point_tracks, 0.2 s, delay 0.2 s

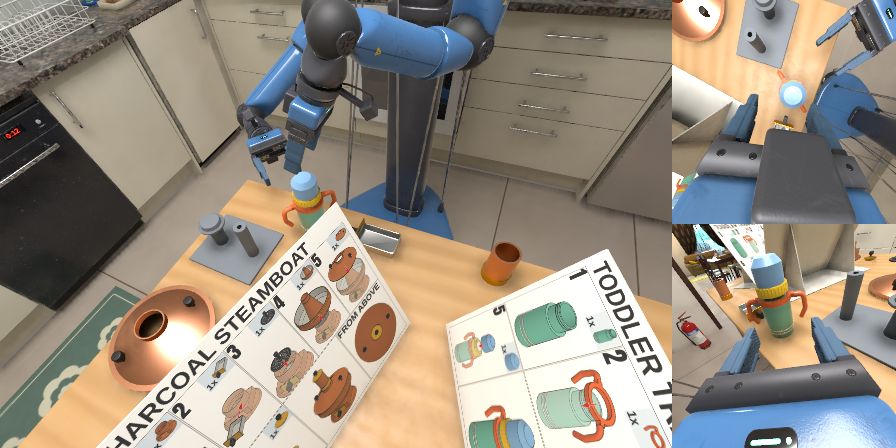R -133 -127 802, 47 77 -43, -88 42 -21, 73. L -65 -132 607, -27 58 76, 33 -69 65, 70. Base. Camera 630, -10 -61 -79
0: (263.4, 139.7, 0.854)
1: (298.4, 164.6, 0.812)
2: (263.9, 178.9, 0.792)
10: (314.7, 96.0, 0.516)
11: (309.3, 140.0, 0.636)
12: (290.1, 166.4, 0.578)
base: (0.000, 0.000, 0.000)

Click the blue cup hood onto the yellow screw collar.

0: (263.5, 139.7, 0.854)
1: (298.4, 164.6, 0.812)
2: (263.9, 178.9, 0.792)
10: (320.5, 88.4, 0.503)
11: (311.1, 135.8, 0.622)
12: (291.3, 160.7, 0.561)
